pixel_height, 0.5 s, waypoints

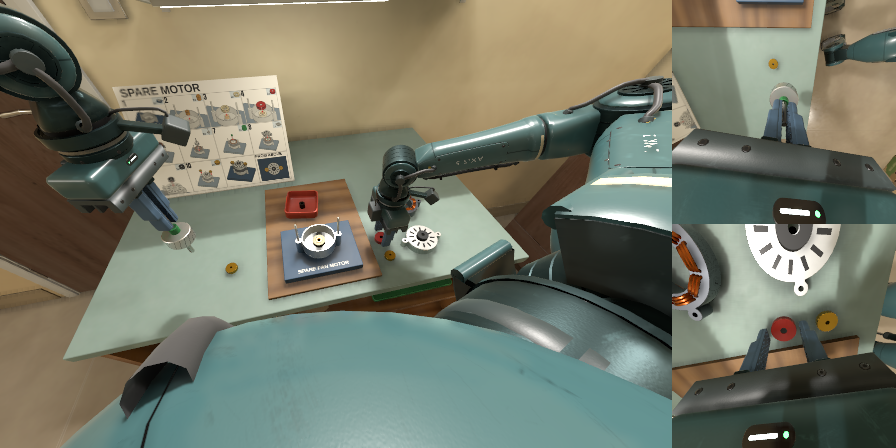R 119 460 354, 1 100 1, 22 1 -98, 42. L -263 260 229, 0 100 0, 0 0 -100, 7. Base. Head -29 50. Camera 483, 0 76 64, 100 0 0

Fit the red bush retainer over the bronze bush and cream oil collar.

R381235014500500501460 L163218224500500500493 B500500500 E500500
